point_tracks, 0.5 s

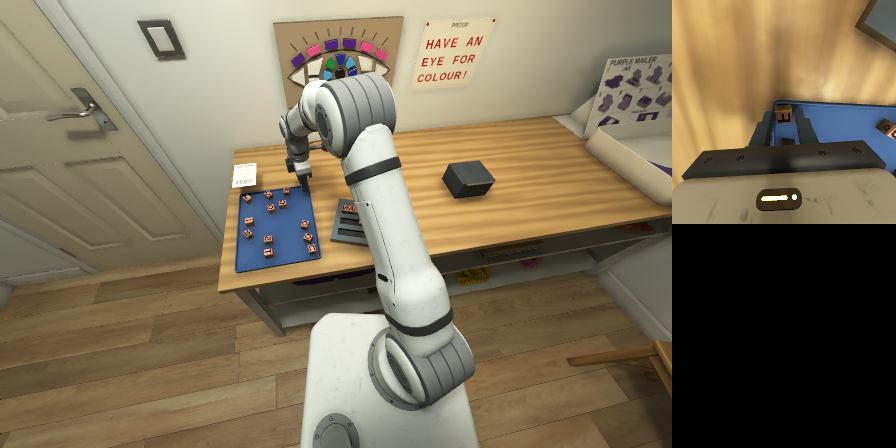R -116 -142 834, 0 59 81, 33 76 -56, 32. Camera 620, 0 -59 -80
0: (298.3, 155.9, 0.737)
1: (300.9, 178.6, 0.849)
2: (304.6, 188.3, 0.820)

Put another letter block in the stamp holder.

0: (298.2, 154.9, 0.734)
1: (301.8, 180.8, 0.837)
2: (303.3, 184.5, 0.826)
